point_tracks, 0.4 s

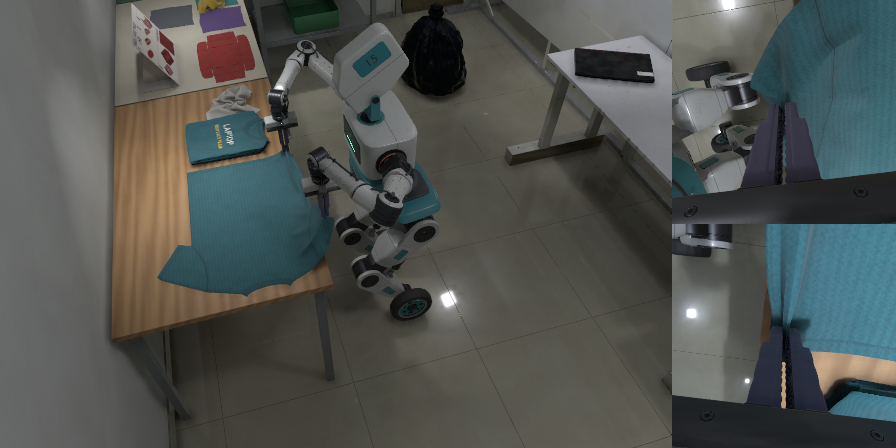R -215 -324 2321, 6 66 75, -97 22 -12, 5. L -41 -43 1954, 6 66 75, -97 22 -12, 4. Base. Camera 1580, -5 -66 -75
0: (280.7, 124.7, 2.231)
1: (287.3, 146.4, 2.322)
2: (281.6, 147.7, 2.319)
10: (321.1, 187.5, 1.864)
11: (320.3, 211.9, 1.953)
12: (326.9, 210.4, 1.956)
base: (0.000, 0.000, 0.000)

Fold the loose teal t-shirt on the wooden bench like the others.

0: (277.1, 123.2, 2.220)
1: (283.8, 144.9, 2.313)
2: (277.7, 146.2, 2.309)
10: (305.7, 187.8, 1.847)
11: (305.2, 212.2, 1.936)
12: (312.3, 210.6, 1.939)
